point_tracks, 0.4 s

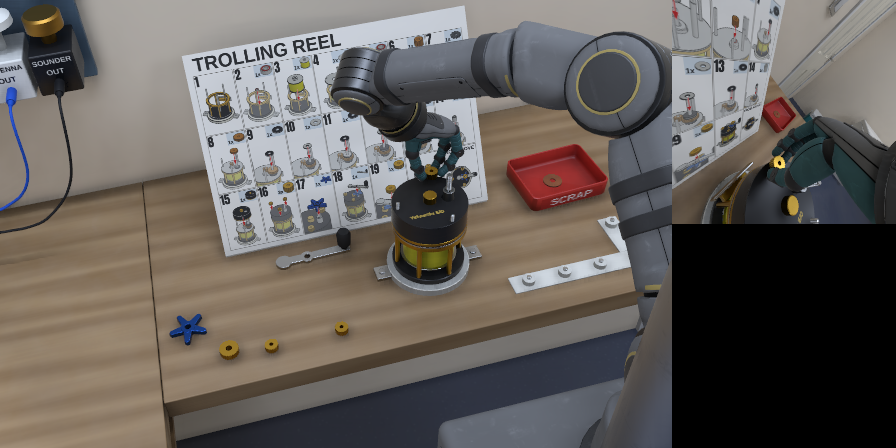R 132 -76 1052, 5 71 71, 91 -33 26, 14, tips 11 24 104, 20 50 105, 5 52 105. Base. Camera 1658, -6 -71 -70
0: (433.6, 96.8, 0.967)
1: (419.6, 171.9, 1.047)
2: (441.1, 164.3, 1.056)
3: (0.011, 0.024, 0.104)
4: (0.020, 0.050, 0.105)
5: (0.005, 0.052, 0.105)
base: (0.000, 0.000, 0.000)

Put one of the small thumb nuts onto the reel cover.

0: (434.1, 97.0, 0.966)
1: (430.6, 178.5, 1.036)
2: (431.3, 158.7, 1.065)
3: (0.011, 0.020, 0.104)
4: (0.020, 0.054, 0.105)
5: (0.005, 0.056, 0.105)
